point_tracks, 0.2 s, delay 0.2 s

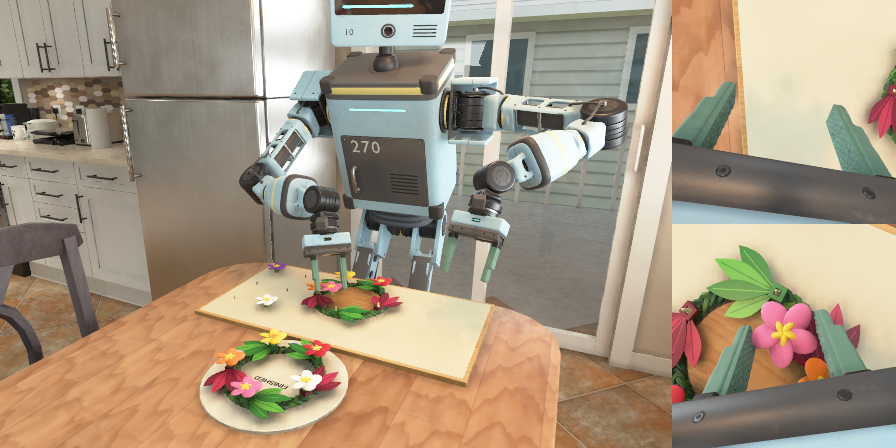R -12 144 1094, 11 97 -22, -98 7 -19, 52. L 272 98 981, -33 94 -11, -75 -19 63, 80. Base. Camera 1264, -1 -96 -29
0: (324.5, 234.7, 1.121)
1: (344.8, 283.0, 1.101)
2: (314.7, 285.9, 1.087)
10: (480.7, 216.3, 0.993)
11: (442.8, 263.9, 1.012)
12: (486.8, 275.9, 0.949)
base: (0.000, 0.000, 0.000)

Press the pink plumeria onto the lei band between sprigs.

0: (326.2, 237.2, 1.103)
1: (344.8, 286.5, 1.083)
2: (318.4, 289.1, 1.071)
10: (480.8, 216.4, 0.993)
11: (442.9, 264.0, 1.012)
12: (486.8, 276.0, 0.949)
